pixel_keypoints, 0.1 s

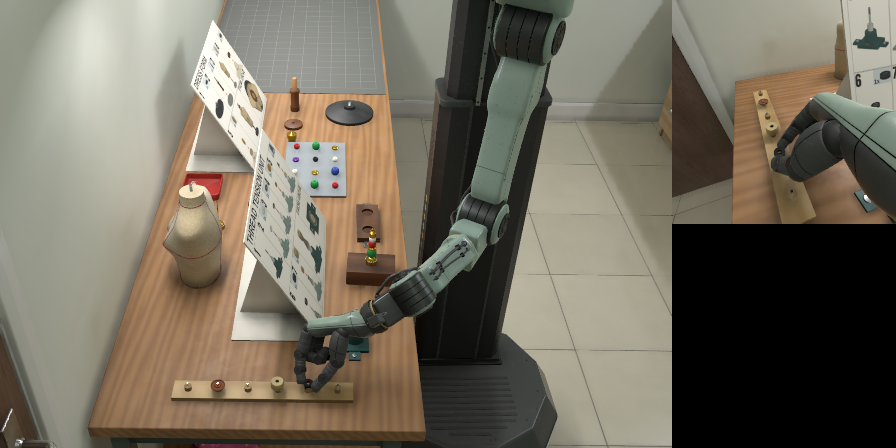R -51 298 1464, -36 93 7, -83 -35 44, 4, tips 20 38 149, 22 71 150, 8 52 82, -13 49 73. Base. Camera 1163, 2 -80 -61

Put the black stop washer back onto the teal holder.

R497629494478719495471713494t501511497i501490497m500500497r500501498 B500500500
